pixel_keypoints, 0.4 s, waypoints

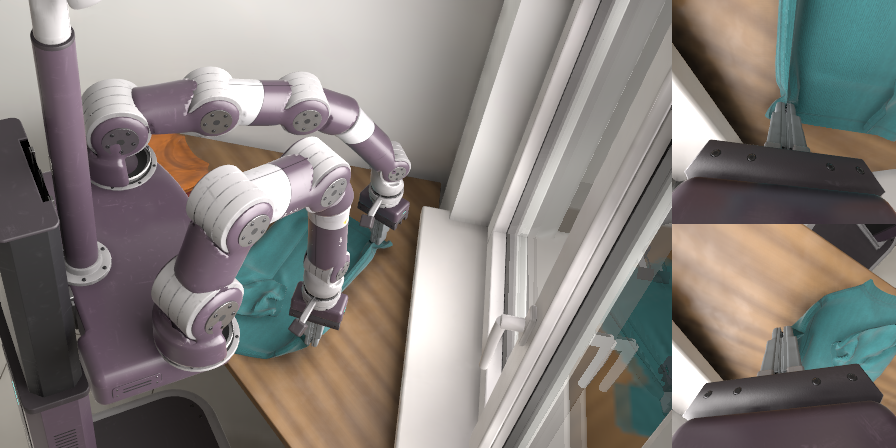R -43 211 1803, -12 67 74, -95 -28 10, 3. L 90 25 2039, -8 66 75, -79 -50 36, 1. Base. Camera 1604, 12 -64 -76

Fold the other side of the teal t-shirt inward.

R472577494470642492462637493 L540448500532504500542513498 B500500500
